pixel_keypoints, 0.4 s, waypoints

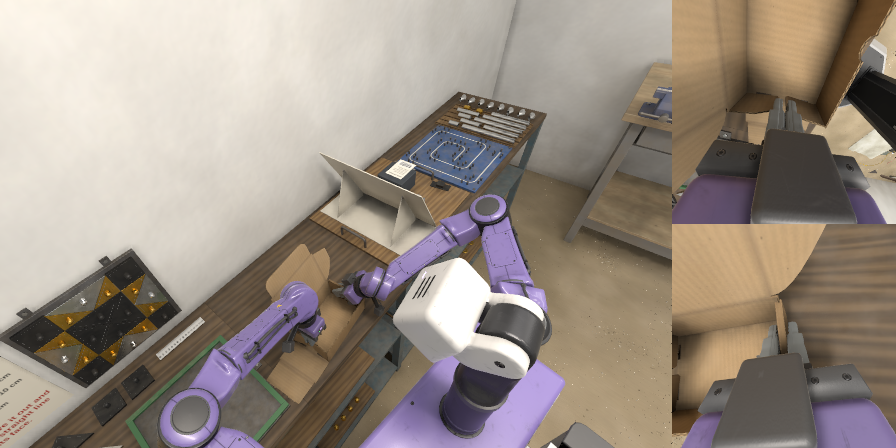R 10 213 1099, -53 24 81, 54 -64 54, 14. L -71 325 968, 9 69 72, 84 35 -43, 6. Base. Camera 976, -9 -69 -72

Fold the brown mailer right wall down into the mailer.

R524593507500603509504594504 L467639501479675498469666502 B500500500
